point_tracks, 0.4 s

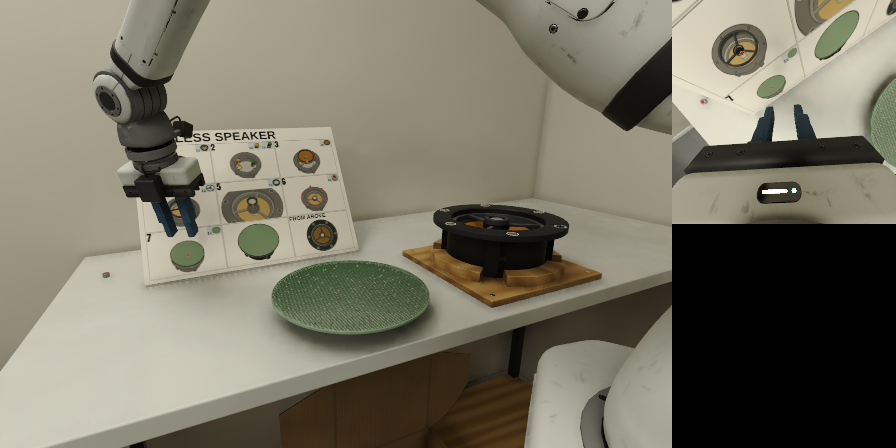R -264 8 618, 7 83 55, 99 0 -13, 28. Camera 276, -2 -96 -27
0: (156.2, 162.5, 0.552)
1: (167.2, 227.4, 0.621)
2: (193.4, 227.5, 0.615)

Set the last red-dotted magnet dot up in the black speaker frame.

0: (86.6, 177.1, 0.556)
1: (98.9, 238.9, 0.624)
2: (128.2, 237.0, 0.630)
